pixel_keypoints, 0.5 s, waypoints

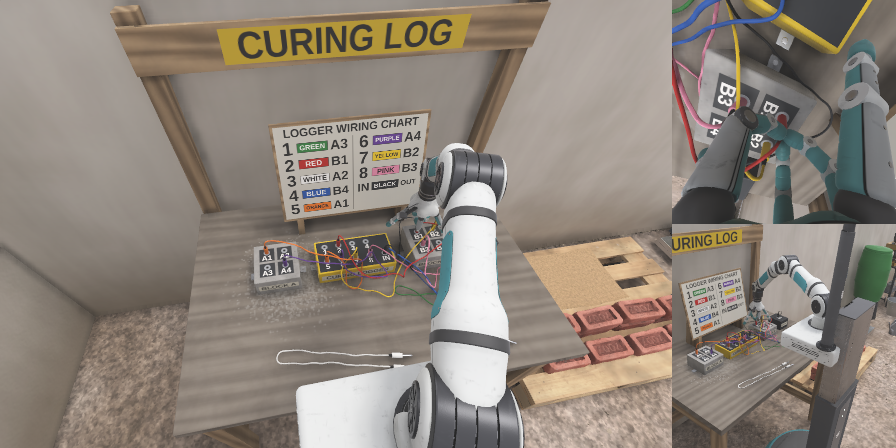R 292 3 1132, 1 63 77, 31 -74 60, 0, tips 0 -9 134, 100 -33 140, 5 4 136, -7 7 134, -100 -33 140. Base. Camera 976, 0 -65 -76

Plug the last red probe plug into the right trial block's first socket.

R590459488581502482583489494t500489498i510496491m507512498r495509498l492498493 B500500500
